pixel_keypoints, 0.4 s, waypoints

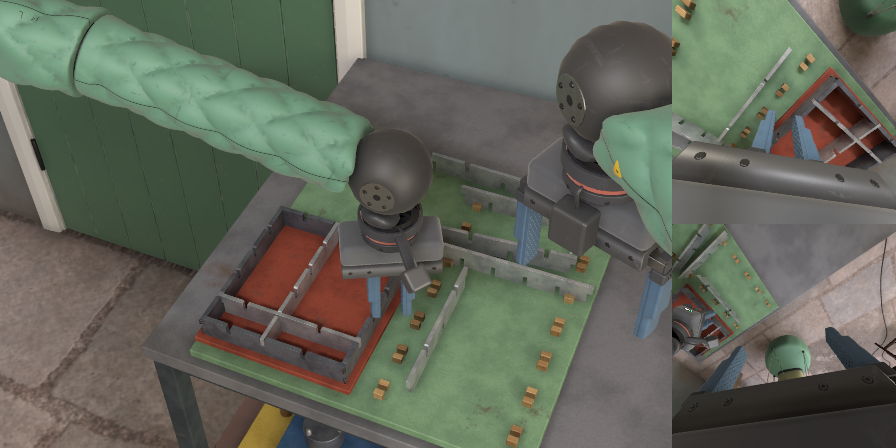R 211 51 840, 5 71 70, 70 48 -53, 110. L 64 94 1162, 4 71 70, -100 7 0, 25. Camera 1708, -5 -71 -70

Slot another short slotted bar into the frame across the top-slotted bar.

R766431499686532499813648499 L602520500583617507617635494
